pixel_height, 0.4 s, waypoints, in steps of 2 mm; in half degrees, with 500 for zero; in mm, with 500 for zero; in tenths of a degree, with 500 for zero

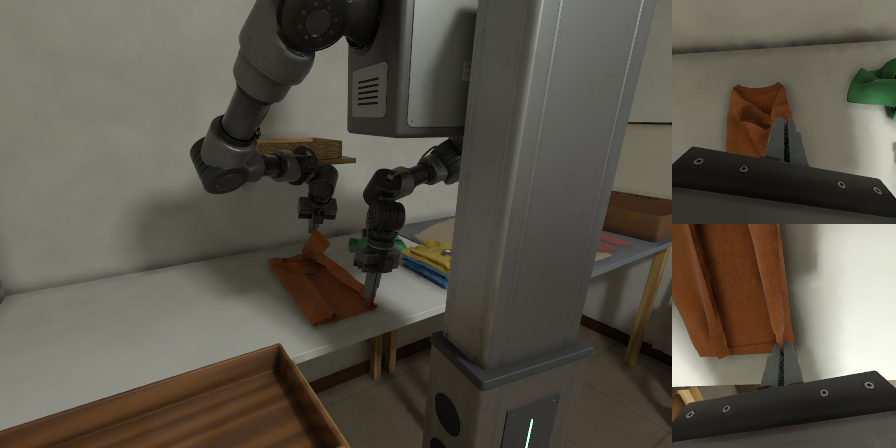R 90 432 807, -15 99 -1, 84 13 53, 3. L -73 335 1046, -19 82 54, 97 9 21, 3. Base. Camera 1234, 0 29 96, 100 0 0

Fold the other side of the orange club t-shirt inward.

R366294400497501503497 L299234441500486497497 B500500500
